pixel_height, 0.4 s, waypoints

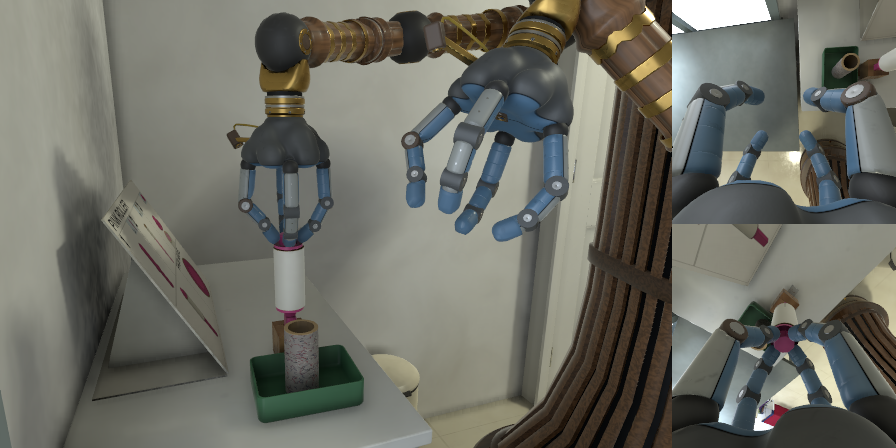R -76 176 682, 0 100 0, 98 0 21, 24, tips 0 -21 177, 22 0 177, 0 22 178, -21 0 178. L 134 93 469, -42 88 -24, -81 -24 54, 78, tips 0 49 179, 48 0 179, 0 -49 178, -49 0 179. Camera 394, 0 23 97, 100 0 0

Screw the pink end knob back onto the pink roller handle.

R287231220500500500485t500507497i488501494m500487494r512500494 L459207301500500500501t500500500i501500500m500500500r500500500
